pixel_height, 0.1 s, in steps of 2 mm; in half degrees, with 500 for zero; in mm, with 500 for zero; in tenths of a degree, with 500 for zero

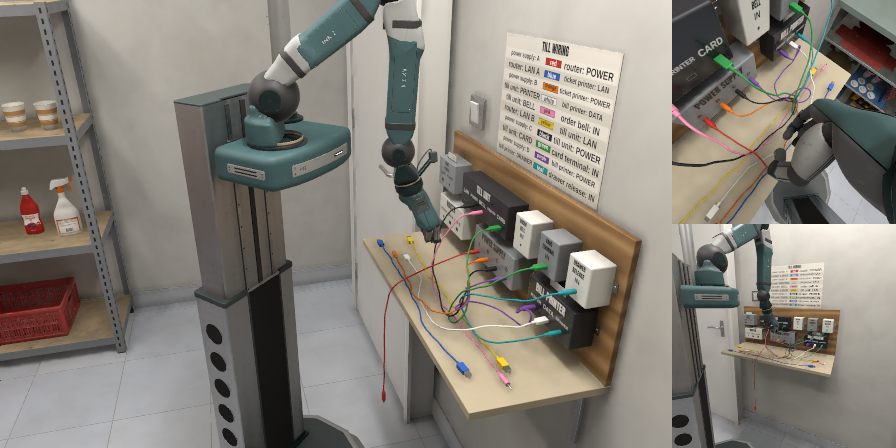R 206 597 1247, 12 81 57, 34 51 -79, 9, tips 18 30 106, 18 64 108, 6 43 74. Base. Camera 1664, -1 41 91, 100 3 0

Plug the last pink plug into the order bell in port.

R422245525490488494501t500500500i500500500m500500500
